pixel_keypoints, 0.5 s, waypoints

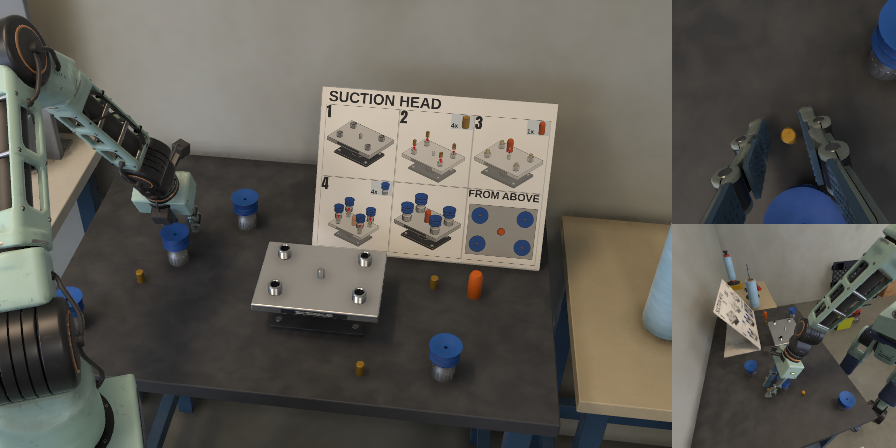R -287 -4 1671, 5 33 94, 100 6 -7, 30. Base. Camera 1930, 0 -77 -64

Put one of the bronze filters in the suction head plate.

R334464502342497501353499503 B500500500
